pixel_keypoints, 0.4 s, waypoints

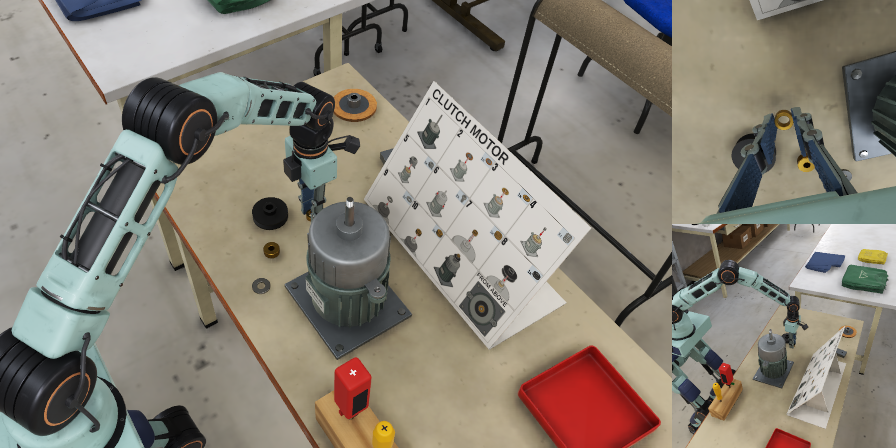R -48 -28 1394, -1 62 78, 53 66 -52, 25. Base. Camera 1130, 0 -62 -79

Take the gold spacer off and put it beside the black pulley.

R474434518471484515480500519
